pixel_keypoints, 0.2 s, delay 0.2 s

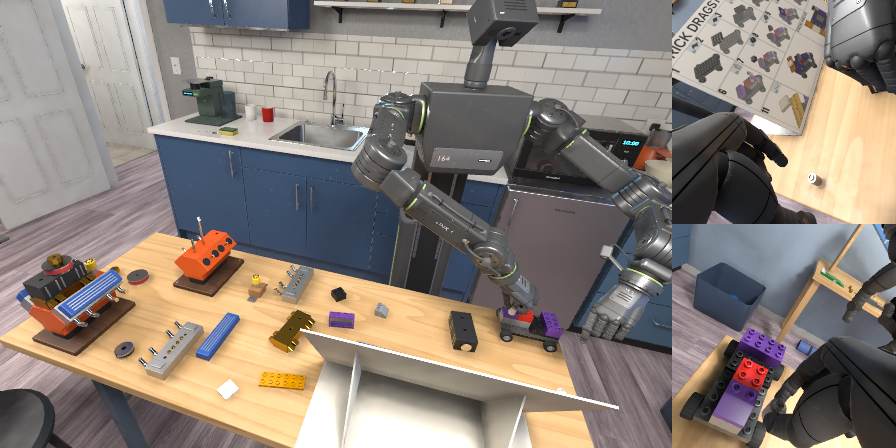R 421 196 789, 4 74 67, 91 25 -32, 3, tips 13 29 104, 13 53 105, 6 38 53, -8 35 47, -18 35 42. L 521 221 679, -4 86 51, 85 -24 47, 30, tips 12 -10 105, 13 -68 106, 5 -36 62, -8 -34 55, -18 -33 50. Base. Camera 1508, 4 -86 -51

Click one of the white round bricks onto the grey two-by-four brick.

R695575502674620501680624504t501512496i502489496m500500501r500500500l500500500 L781593500759653500747667500t501501500i500500500m500499500l500500500 B500500500
